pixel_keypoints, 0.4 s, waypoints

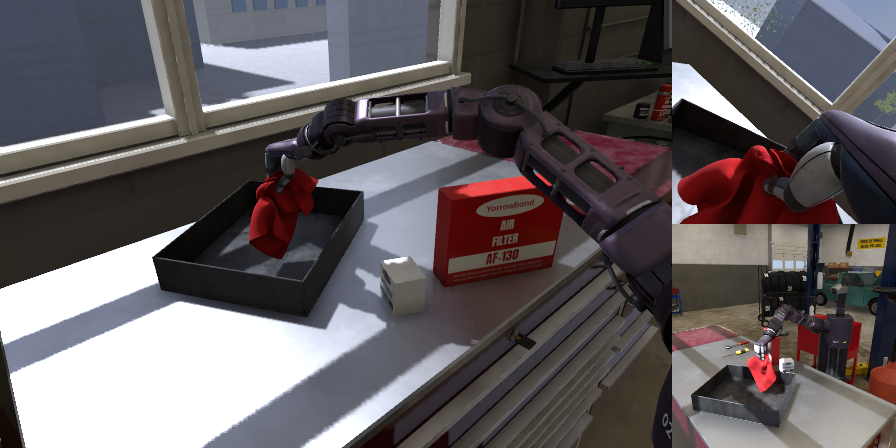R -121 -77 880, -28 80 54, -76 -52 37, 1, tips 14 25 104, 18 39 105, 3 38 106, -9 38 100, -23 39 91. Camera 534, -4 -88 -47

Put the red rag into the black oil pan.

R452423572442501564438496561t505541475i496476486m502487492r500499500l500500500
